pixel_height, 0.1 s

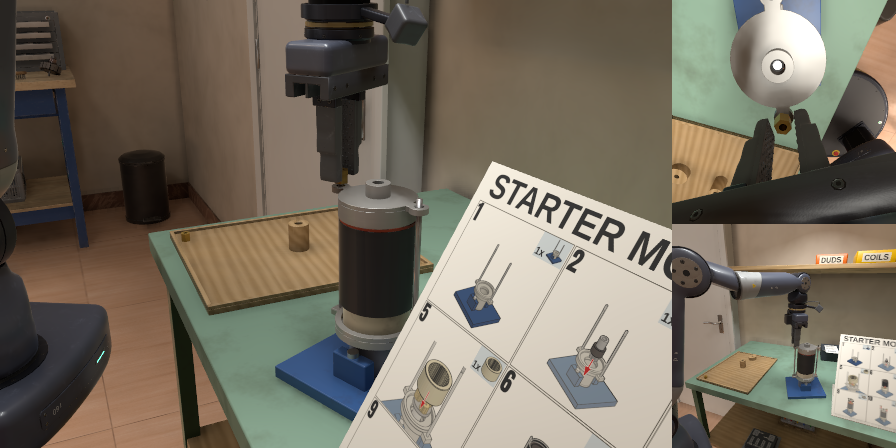R 3 167 612, 0 100 0, -53 0 -85, 21. Camera 394, 0 35 94, 100 1 0

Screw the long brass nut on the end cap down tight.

R340164227500495500479
